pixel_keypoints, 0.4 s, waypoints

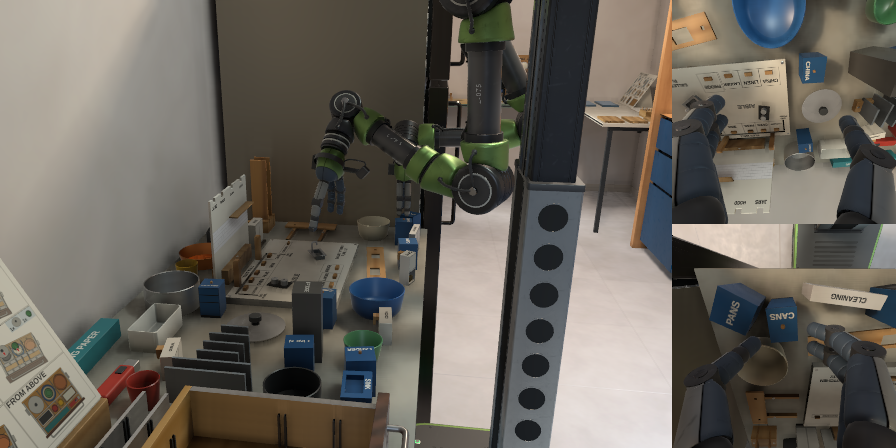R 200 -50 1779, 0 95 32, -7 32 -95, 51, tips 0 -35 145, 12 33 147, -12 33 147. L -24 -19 1323, -11 93 34, -33 29 -90, 126, tips 0 72 145, 12 -71 146, -12 -71 146. Base. Camera 640, 0 -95 -32

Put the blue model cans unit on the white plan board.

R565440510564491512564503508t500500500i500500500m500500500 L494409500475501498499472502t500500501i500500500m500500500 B500500500
